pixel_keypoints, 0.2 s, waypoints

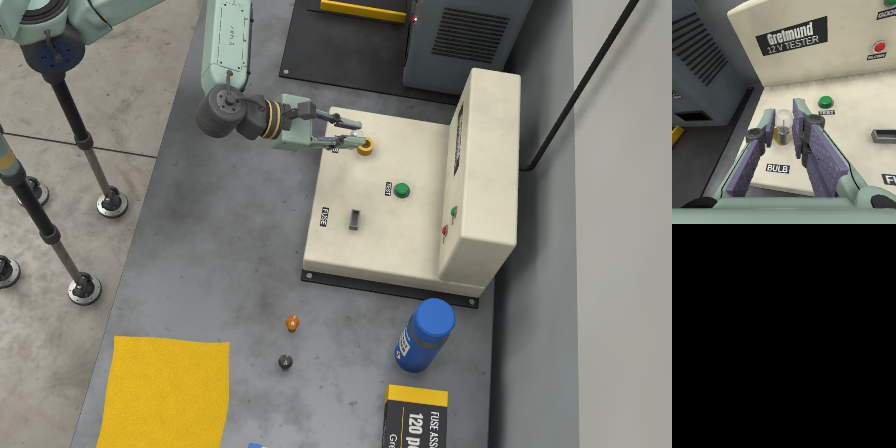R 27 -162 1294, 87 9 49, 0 98 -18, 20. Camera 1230, 8 -45 -89

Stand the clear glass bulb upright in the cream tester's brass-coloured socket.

R464344529525340517527364512
